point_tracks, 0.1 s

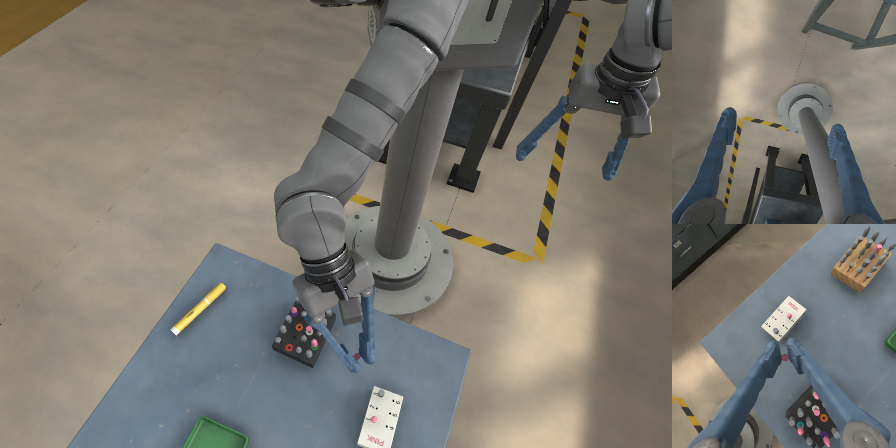R 34 198 608, 27 86 44, -87 41 -27, 9. L 384 -107 682, 0 56 83, -95 -26 17, 124. Camera 734, 0 -56 -83
0: (336.5, 292.6, 0.556)
1: (366.0, 350.9, 0.612)
2: (349.4, 360.5, 0.604)
10: (603.2, 101.2, 0.583)
11: (519.8, 149.5, 0.694)
12: (609.9, 169.2, 0.670)

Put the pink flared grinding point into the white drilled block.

0: (367.2, 317.2, 0.541)
1: (395.8, 373.6, 0.598)
2: (379.7, 384.5, 0.589)
10: (603.4, 101.4, 0.583)
11: (519.9, 149.6, 0.694)
12: (610.0, 169.4, 0.670)
